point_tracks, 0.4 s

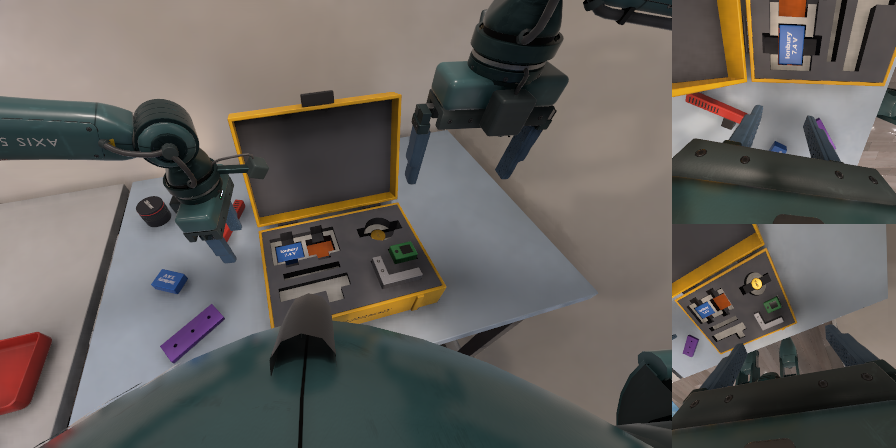R 155 -68 360, 0 64 77, 100 -6 5, 110. L -180 27 491, 8 63 77, 7 77 -63, 58. Base. Head -5 50. Camera 508, 0 -64 -77
0: (501.0, 68.4, 0.267)
1: (407.4, 171.5, 0.356)
2: (508.1, 166.1, 0.363)
10: (199.4, 188.4, 0.398)
11: (226.5, 258.3, 0.466)
12: (233.7, 221.5, 0.515)
base: (0.000, 0.000, 0.000)
head: (-0.080, 0.881)

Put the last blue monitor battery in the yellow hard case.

0: (500.9, 68.8, 0.267)
1: (407.5, 171.7, 0.357)
2: (508.1, 166.4, 0.363)
10: (138.4, 201.7, 0.398)
11: (165.7, 270.3, 0.465)
12: (187.1, 232.6, 0.515)
base: (0.000, 0.000, -0.001)
